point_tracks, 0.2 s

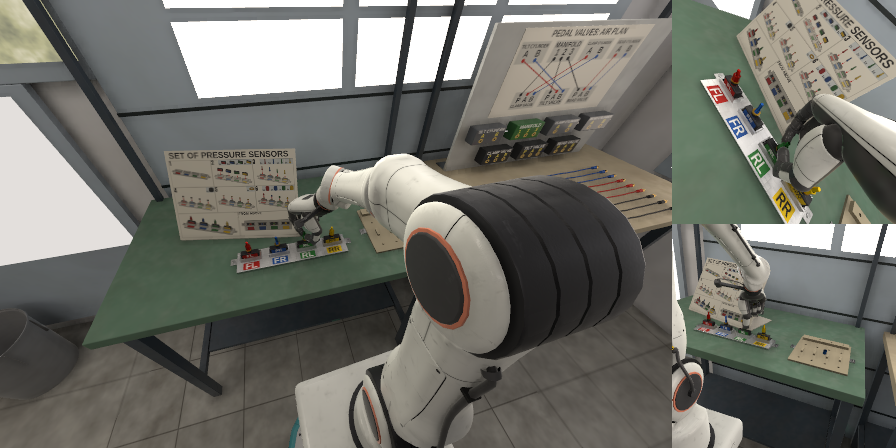R -98 44 784, 0 72 69, -68 -51 53, 0, tips 24 52 154, 26 81 156, 9 64 89, -14 60 80, -31 60 72. Base. Camera 1492, 0 -72 -70
0: (301.7, 208.4, 0.701)
1: (306.9, 238.0, 0.778)
2: (303.2, 234.7, 0.789)
3: (0.024, 0.052, 0.154)
4: (0.026, 0.081, 0.156)
5: (0.009, 0.064, 0.089)
6: (-0.014, 0.060, 0.080)
7: (-0.031, 0.060, 0.072)
base: (0.000, 0.000, 0.000)

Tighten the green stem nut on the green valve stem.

0: (301.8, 208.6, 0.700)
1: (306.8, 238.2, 0.777)
2: (303.6, 234.5, 0.789)
3: (0.026, 0.066, 0.148)
4: (0.028, 0.067, 0.149)
6: (-0.015, 0.062, 0.079)
7: (-0.030, 0.059, 0.073)
